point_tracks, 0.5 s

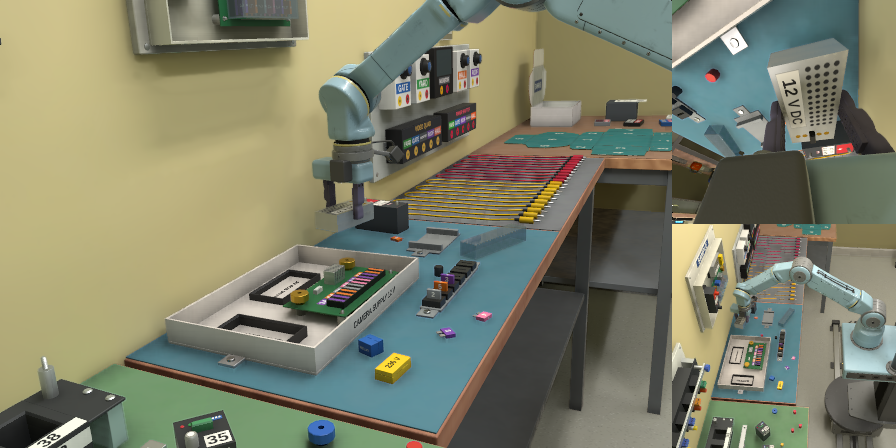R 33 -21 1065, 5 96 27, -76 -14 64, 49. Base. Camera 342, -6 -96 -27
0: (351.2, 140.1, 1.032)
1: (370.6, 212.9, 1.042)
2: (339.1, 208.0, 1.087)
base: (0.000, 0.000, 0.000)

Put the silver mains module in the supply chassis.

0: (316.4, 155.8, 0.936)
1: (337.6, 234.7, 0.952)
2: (305.8, 230.5, 0.984)
